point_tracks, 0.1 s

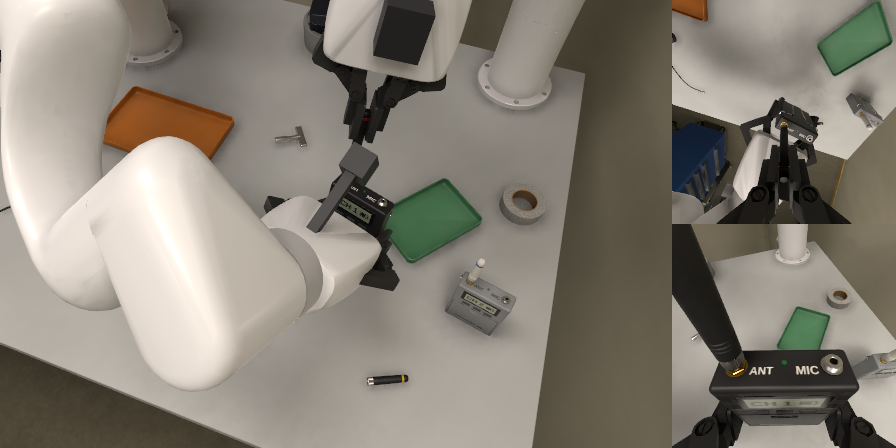R 16 4 544, 41 -24 88, 82 52 -23, 64. L 28 -101 444, -20 65 74, 98 18 11, 8. Camera 617, 2 -52 -85
0: (297.8, 260.5, 0.438)
1: (318.4, 206.7, 0.554)
2: (382.6, 247.6, 0.534)
10: (408.4, -28.9, 0.356)
11: (381.4, 112.1, 0.445)
12: (351.0, 105.8, 0.442)

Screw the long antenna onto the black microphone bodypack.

0: (297.6, 260.5, 0.438)
1: (321.7, 209.0, 0.553)
2: (378.7, 245.2, 0.536)
10: (408.2, -30.5, 0.355)
11: (385.0, 117.6, 0.439)
12: (347.8, 98.8, 0.447)
